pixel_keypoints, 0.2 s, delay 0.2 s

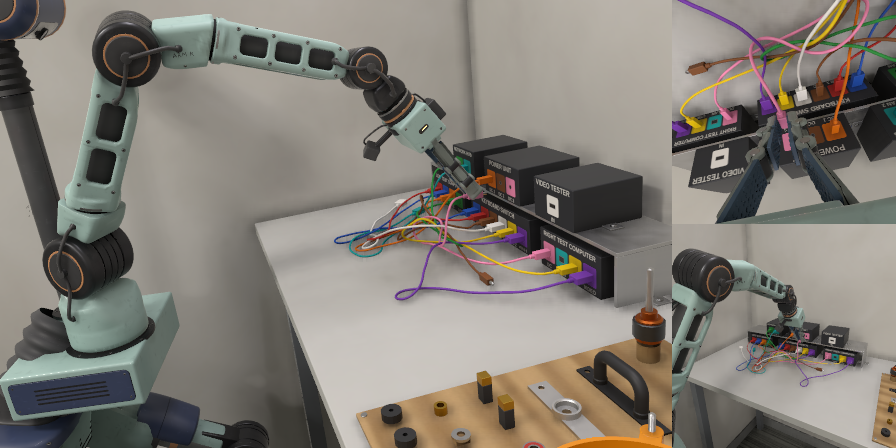R 231 -67 1086, 68 64 37, -24 -28 93, 11. Base. Camera 444, -14 -94 -32

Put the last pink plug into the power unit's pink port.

R589370501635442505630439496 B500500500
